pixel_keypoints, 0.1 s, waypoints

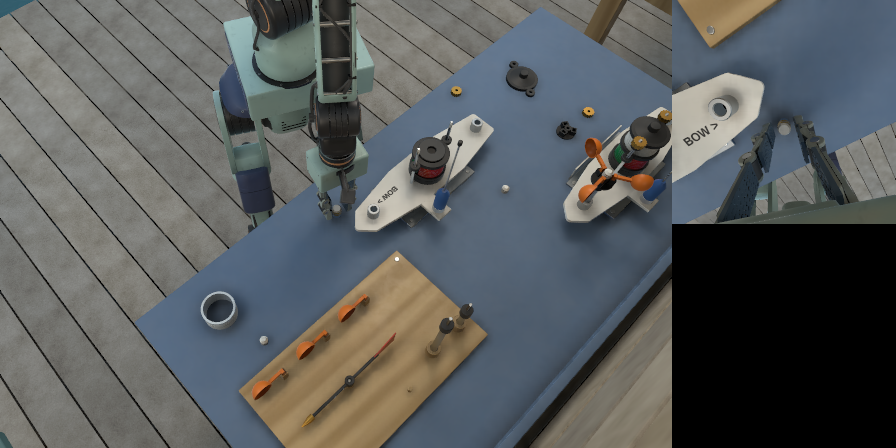R 2 -37 1110, 0 47 88, -89 41 -22, 31. Base. Camera 1004, 0 -47 -88

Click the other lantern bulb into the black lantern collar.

R500424504511464504489480504 B500500500
